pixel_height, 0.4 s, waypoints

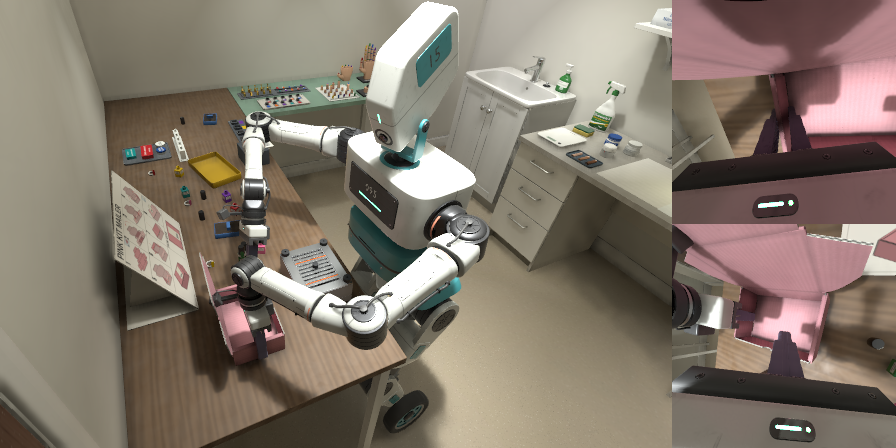R -193 841 745, -1 86 -51, -40 47 79, 0. L -147 924 580, 8 98 -16, -40 18 90, 16. Base. Camera 953, 3 64 77, 100 -5 0

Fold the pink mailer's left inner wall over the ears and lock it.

R258292106466493501500 L261350025499500499494 B500500500
